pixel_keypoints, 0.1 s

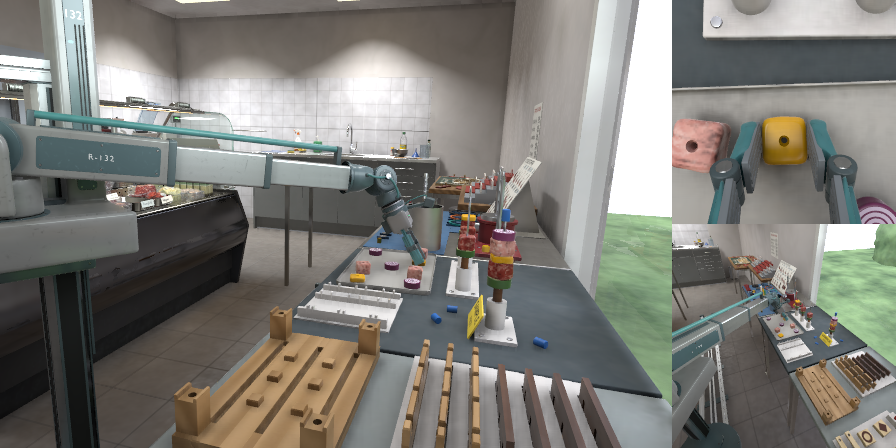R 220 87 1208, 46 89 6, -25 19 -95, 34. Base. Camera 1167, 3 -98 -20

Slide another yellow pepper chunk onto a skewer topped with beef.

R561482497581538494581545501 B500500500
